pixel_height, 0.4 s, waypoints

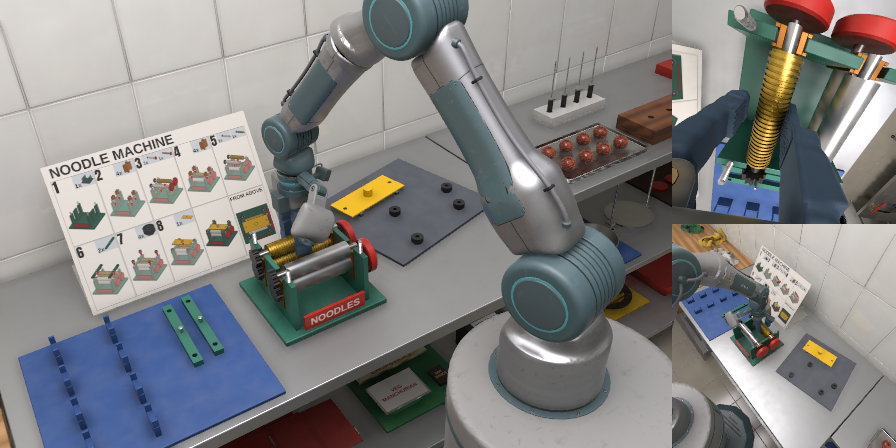R -109 822 1105, 0 100 0, 51 0 -86, 42. Base. Camera 928, -3 57 82, 100 5 0

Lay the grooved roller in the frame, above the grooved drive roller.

R300236131500501501500 B500500500
